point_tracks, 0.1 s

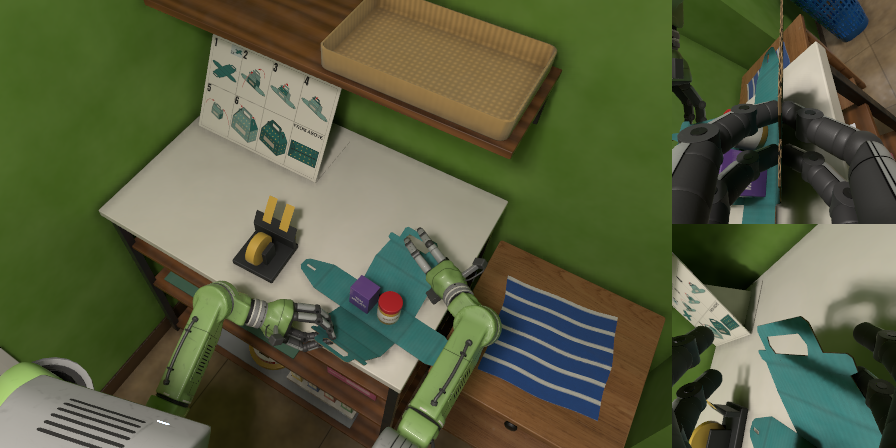R 211 65 1297, -25 -53 81, 58 59 56, 100, tips 19 -58 147, 18 58 147, -18 59 146, -18 -58 147. L -18 240 1236, 91 31 26, -39 86 34, 0, tips 18 3 146, 18 -8 146, -18 -7 145, -18 4 146. Base. Camera 1232, -1 -57 -82
0: (448.6, 283.5, 1.199)
1: (413.8, 236.4, 1.263)
2: (439.5, 265.6, 1.331)
3: (0.019, -0.058, 0.147)
4: (0.018, 0.058, 0.147)
5: (-0.018, 0.059, 0.146)
6: (-0.018, -0.058, 0.147)
10: (275.1, 318.0, 1.206)
11: (325.1, 336.5, 1.240)
12: (328.6, 329.3, 1.233)
13: (0.018, 0.003, 0.146)
14: (0.018, -0.008, 0.146)
15: (-0.018, -0.007, 0.145)
16: (-0.018, 0.004, 0.146)
base: (0.000, 0.000, 0.000)

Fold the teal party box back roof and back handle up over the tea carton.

0: (450.6, 281.1, 1.177)
1: (408.8, 237.6, 1.239)
2: (436.6, 264.5, 1.309)
3: (0.019, -0.057, 0.147)
4: (0.018, 0.057, 0.147)
5: (-0.018, 0.057, 0.147)
10: (283.9, 301.1, 1.195)
11: (330.2, 326.8, 1.231)
12: (334.7, 319.1, 1.228)
13: (0.018, -0.019, 0.132)
14: (0.018, 0.024, 0.124)
15: (-0.018, 0.024, 0.125)
16: (-0.018, -0.025, 0.127)
